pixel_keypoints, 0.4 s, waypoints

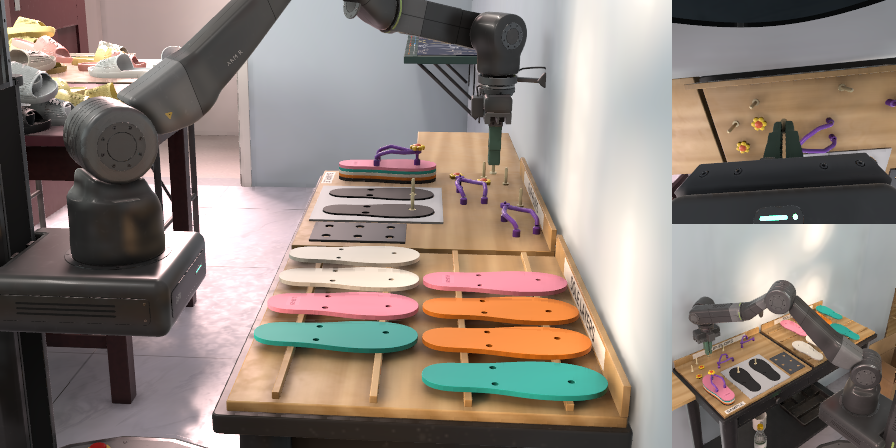R 291 -122 1682, 1 95 30, -10 30 -95, 4. Base. Camera 459, -1 -96 -30

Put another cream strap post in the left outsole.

R575296494573393493573396496 B500500500
